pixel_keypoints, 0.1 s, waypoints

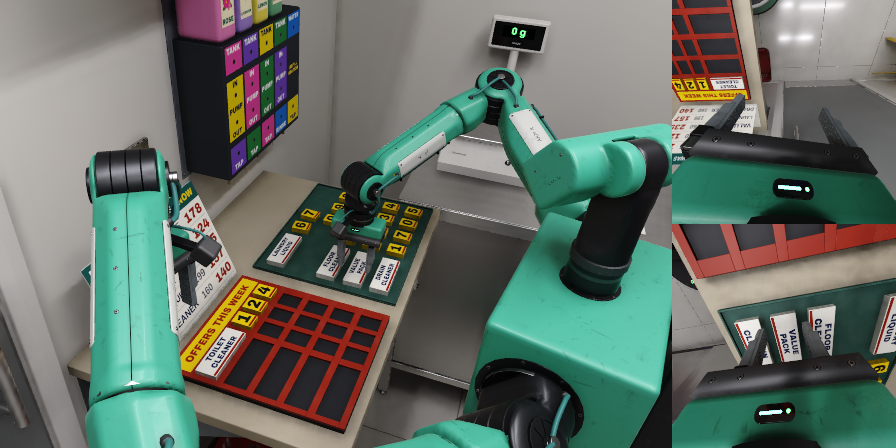R 42 88 1249, -6 83 56, -94 -23 24, 53. L -235 127 722, -5 83 56, -52 45 -72, 110. Camera 1730, 5 -83 -56

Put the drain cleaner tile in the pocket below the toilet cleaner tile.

R551491521560562519531550519 L307533501280690501355603501
